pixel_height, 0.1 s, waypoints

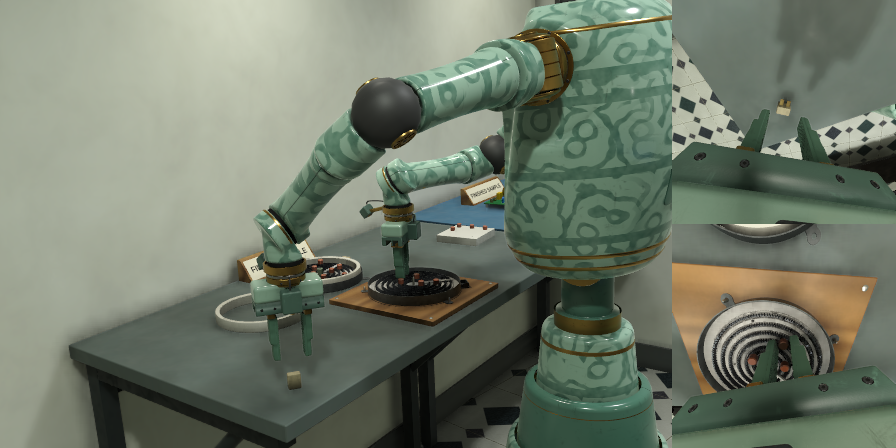R 113 506 1603, 1 100 0, 39 -1 92, 18. L -107 483 1145, -1 100 0, 97 1 24, 40. Base. Camera 551, -2 23 97, 100 7 0

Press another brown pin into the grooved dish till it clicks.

R400256075500500500500 L291349067501500500500 B500499500
